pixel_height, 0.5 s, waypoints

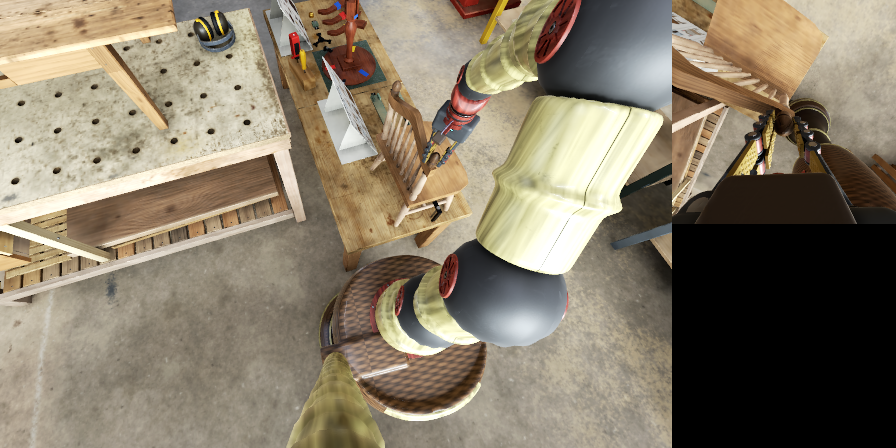R 289 719 485, -1 100 0, 78 0 -62, 27. Base. Camera 1236, 0 93 36, 100 0 0

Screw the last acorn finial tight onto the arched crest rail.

R434156516500627500473 B500500500
